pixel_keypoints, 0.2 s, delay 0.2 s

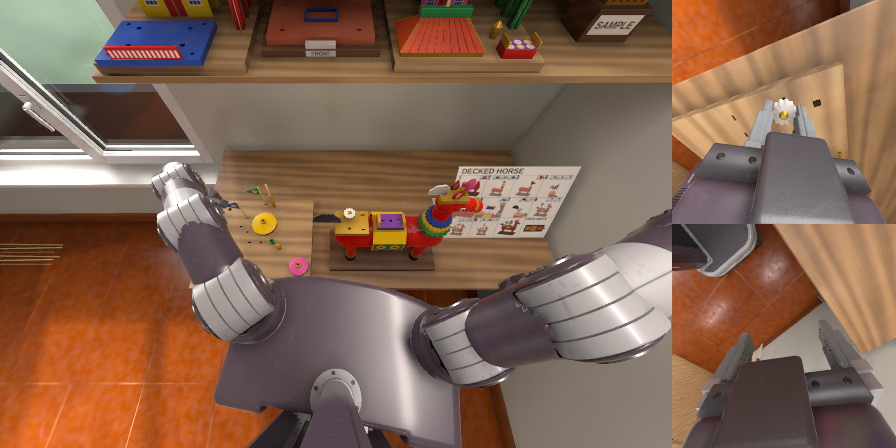R 464 221 730, 1 44 90, 51 -77 38, 94. L -470 -36 1018, -1 45 89, 50 -77 39, 32. Base. Camera 962, 0 -46 -89

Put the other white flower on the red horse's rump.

R689602500656642500667589500 L365456480383476480376487484 B500500500
